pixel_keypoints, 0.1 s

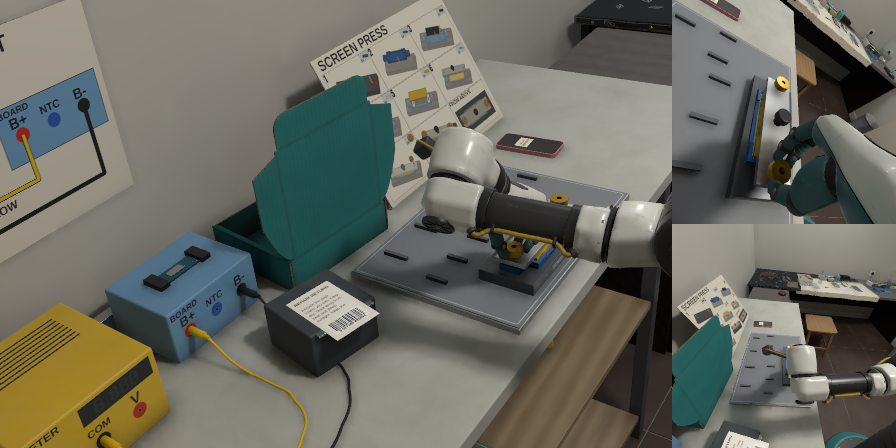R 265 33 1211, 12 84 53, 83 -38 41, 20, tips 15 29 124, 24 65 125, 6 65 126, -10 43 56, -22 42 51. Base. Camera 771, -12 -84 -53

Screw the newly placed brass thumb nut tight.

R674428501668537503682527498t501514496i499492498m500494497r500500500l500500500 B500500500
